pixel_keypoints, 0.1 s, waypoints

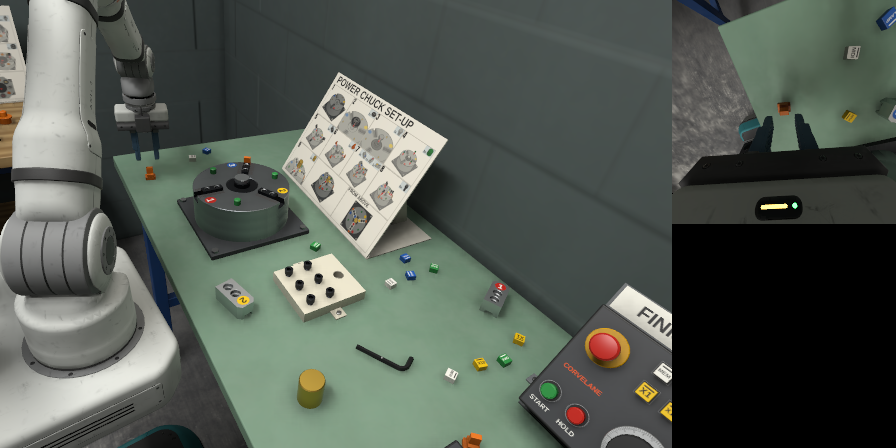R -462 -171 1091, -12 81 58, 92 -12 36, 30. Base. Camera 1474, 12 -81 -58

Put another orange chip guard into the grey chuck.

R307338512 B500500500
